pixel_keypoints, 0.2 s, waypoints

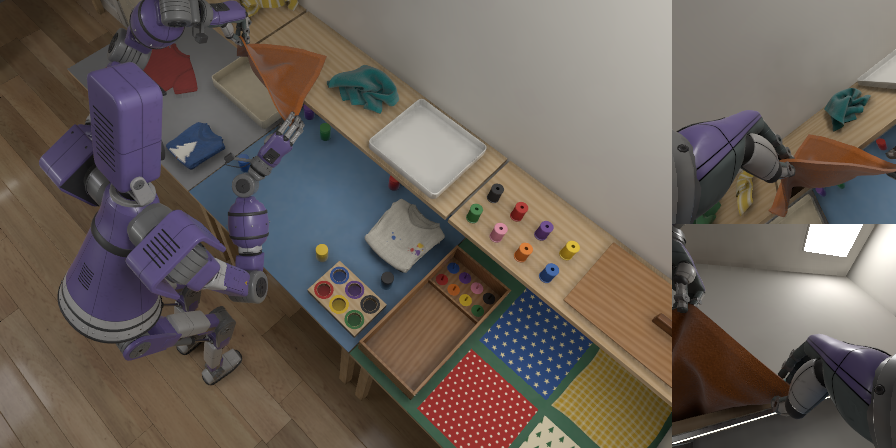R -132 -293 1519, 40 -81 43, 54 -17 -82, 28, tips 15 26 124, 21 69 125, 4 68 125, -13 68 121. L -241 -483 1407, 18 32 93, -76 64 -8, 0, tips 16 -37 125, 23 -50 126, 4 -52 127, -13 -47 122. Base. Camera 2353, 1 -47 -88

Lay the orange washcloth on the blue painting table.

R433391500450346498456339502t500501500i500498501m500498500r500497500 L391175500404226500410219500t500479492i497512495m501507497r500499500 B500501500
